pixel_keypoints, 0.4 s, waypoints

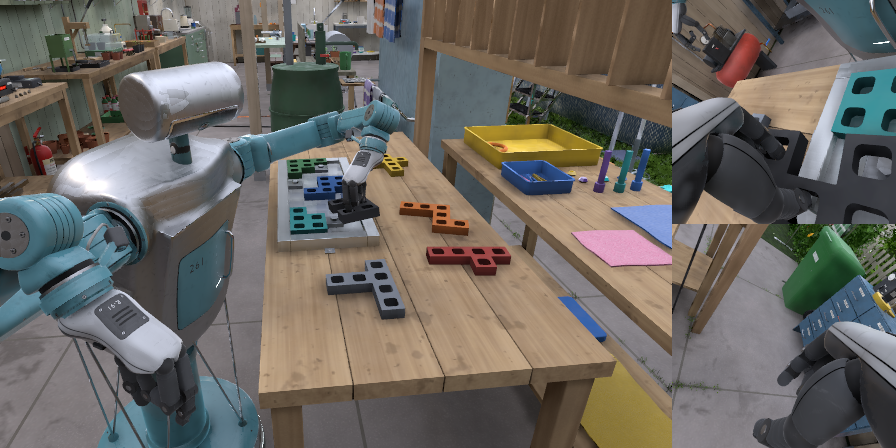R -188 194 490, 1 90 44, 89 19 -40, 25, tips 15 19 124, 15 75 126, 6 43 74. L 46 -35 1078, 2 90 43, 48 -39 79, 16, tips 15 -24 124, 15 -67 125, 7 -45 63. Base. Camera 1380, -1 -90 -44

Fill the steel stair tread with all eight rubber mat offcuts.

R304632500310755502344779498t500500500i500500500m500500500 L507408538510475531505480544t502480494i503519494m500500500 B500500500
